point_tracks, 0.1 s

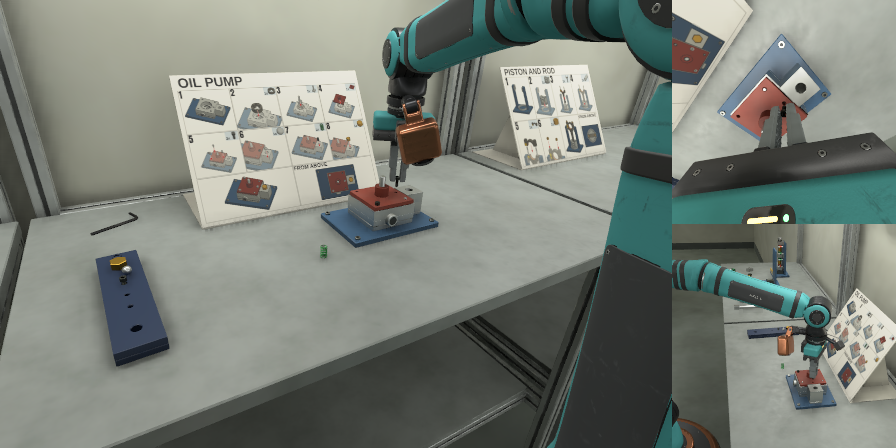R 123 -98 820, -3 89 45, 100 5 -2, 9. Camera 375, 3 -89 -45
0: (403.2, 112.9, 0.766)
1: (389.5, 173.5, 0.820)
2: (403.9, 174.1, 0.819)

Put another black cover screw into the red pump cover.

0: (402.5, 115.9, 0.768)
1: (391.1, 176.2, 0.822)
2: (401.1, 176.7, 0.821)
